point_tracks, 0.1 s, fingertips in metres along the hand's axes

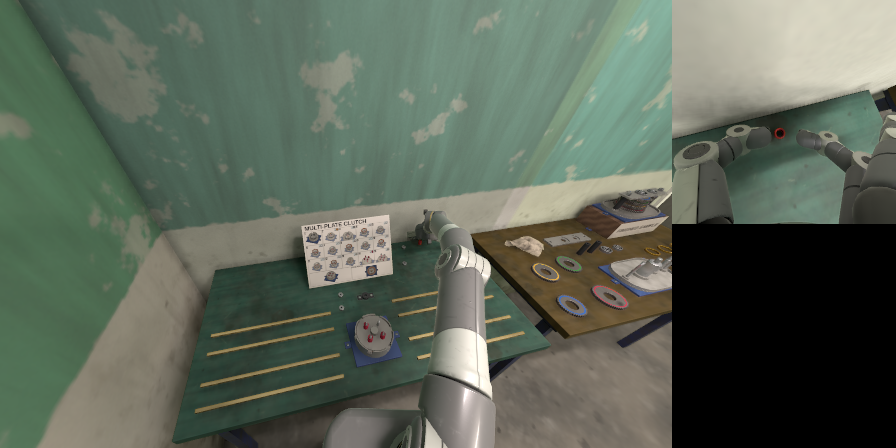R 452 68 1209, 16 28 95, 99 -1 -16, 30, tips 0 -28 158, 30 124 157, 0 25 160, -30 125 157. Base. Camera 864, 0 -78 -63
0: (426.3, 230.3, 1.096)
1: (416.3, 236.1, 1.213)
2: (426.3, 236.1, 1.206)
3 thumb: (0.000, -0.028, 0.158)
4 index: (0.030, 0.124, 0.157)
5 middle: (0.000, 0.025, 0.160)
6 ring: (-0.030, 0.125, 0.157)
base: (0.000, 0.000, 0.000)

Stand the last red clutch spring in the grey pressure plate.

0: (426.1, 230.9, 1.100)
1: (416.2, 236.6, 1.217)
2: (426.1, 236.6, 1.209)
5 middle: (0.000, 0.026, 0.159)
